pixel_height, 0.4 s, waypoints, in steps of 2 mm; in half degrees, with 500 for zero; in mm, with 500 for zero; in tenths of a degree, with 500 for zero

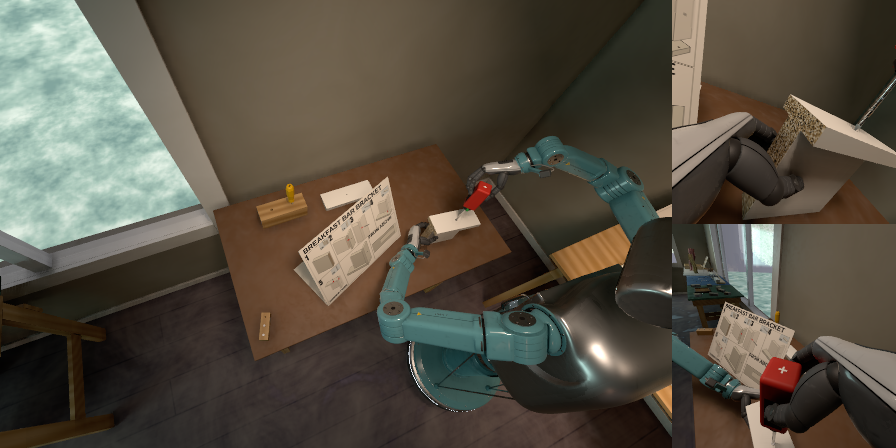R 526 811 539, -27 82 -50, -87 1 50, 35, tips 13 22 124, 20 72 126, 5 73 126. L 463 1073 520, 91 31 27, 28 1 -96, 25, tips 16 -27 124, 21 -67 125, 5 -67 125. Base. Camera 1910, 7 89 45, 100 -7 0

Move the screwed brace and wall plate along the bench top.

R474179559502510501485t506542483i500470489m500482494 L432232418499499500485t508460481i499529487m500517493 B500500500
